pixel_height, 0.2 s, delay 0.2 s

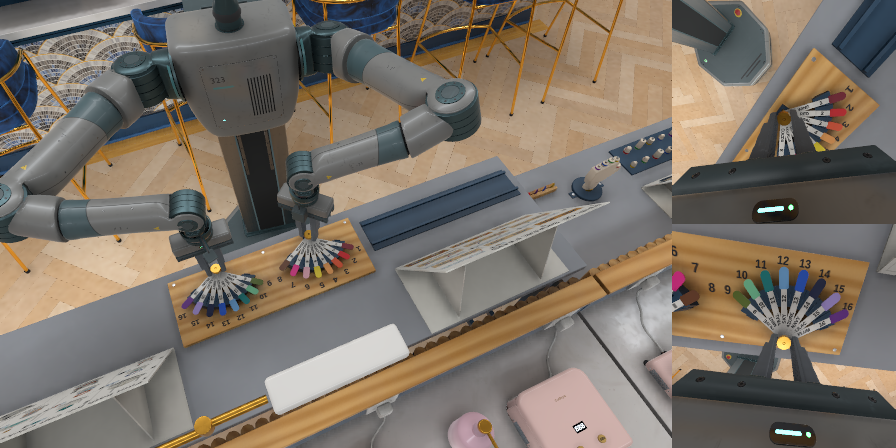R -298 1017 510, 0 100 0, -92 0 -39, 25. L -66 1018 613, 1 100 -1, 93 -1 -38, 24. Base. Camera 1067, 1 85 53, 100 -1 0

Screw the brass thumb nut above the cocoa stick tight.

R214267051500617500492 L308232050500500500494 B500500500
